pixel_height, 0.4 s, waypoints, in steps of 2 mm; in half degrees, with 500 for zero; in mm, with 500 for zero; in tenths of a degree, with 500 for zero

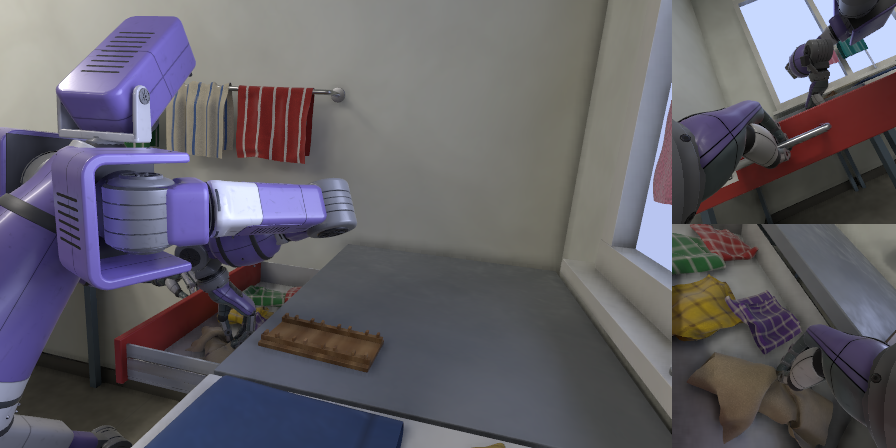R -205 461 877, -17 98 -3, 94 18 28, 0, tips 14 47 122, 20 59 126, 3 56 124, -12 54 120. L -345 460 1065, 64 62 -46, -62 77 18, 0, tips 13 -45 123, 20 -55 125, 4 -51 124, -12 -48 120. Base. Camera 1157, 1 21 98, 100 -6 0

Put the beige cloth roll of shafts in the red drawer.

R232338347500500500500t505523488i500481492m501494497r500500500 L193300349500500500500t498486494i500508497m500503499r500500500 B500500500
